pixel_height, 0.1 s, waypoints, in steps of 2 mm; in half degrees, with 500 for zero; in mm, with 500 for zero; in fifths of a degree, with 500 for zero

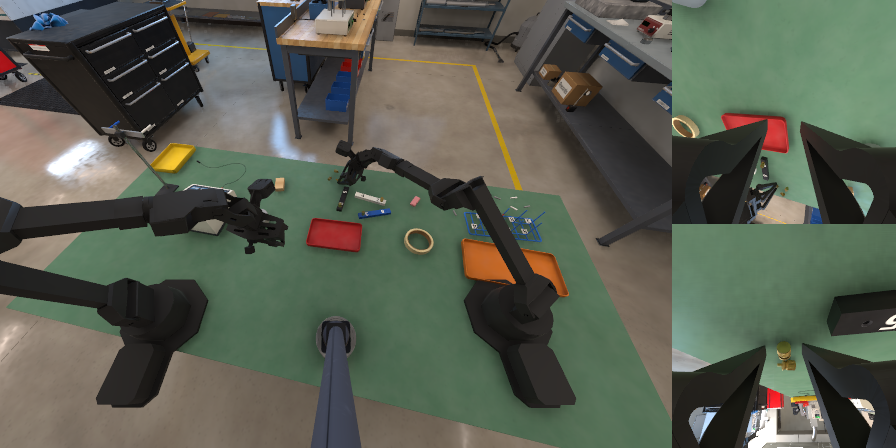R 18 642 674, -61 77 21, -33 0 -94, 33. L -155 511 301, 32 94 15, -92 26 29, 30. Head 0 55. Camera 1508, 0 82 57, 100 0 0

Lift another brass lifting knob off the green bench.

R339178433500499500469 L277241498501501500499 E498499
